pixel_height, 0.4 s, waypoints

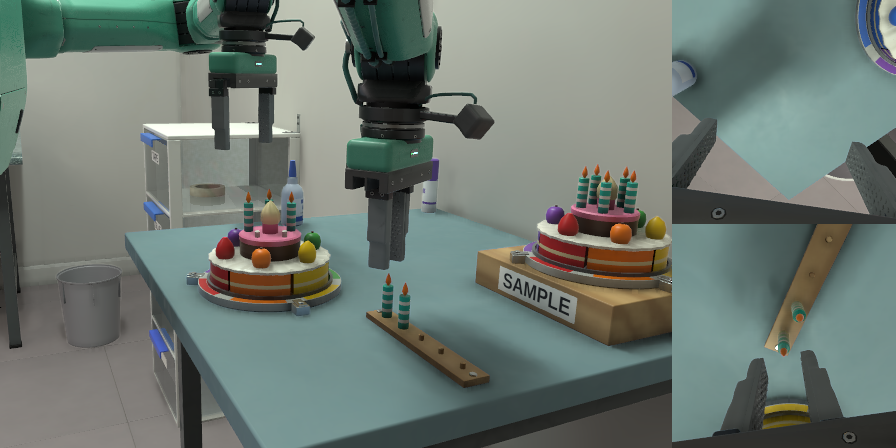R 59 183 642, 0 100 0, -50 0 -86, 27. L -132 99 946, 0 100 0, -43 0 -90, 104. Camera 260, 1 23 97, 100 -3 0

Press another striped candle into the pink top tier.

R385271056500500500500 L244137161
